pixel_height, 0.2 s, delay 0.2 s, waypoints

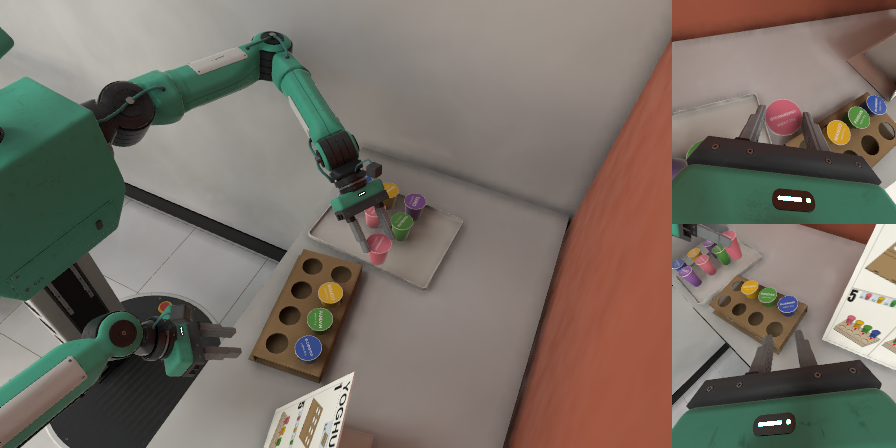R -195 827 418, 72 64 27, 35 0 -94, 32. L 84 846 663, 41 66 -63, -84 0 -54, 53. Base. Camera 982, 0 77 64, 100 1 0

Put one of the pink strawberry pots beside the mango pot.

R229342155499500501500 L342249124500515501495 B500500500
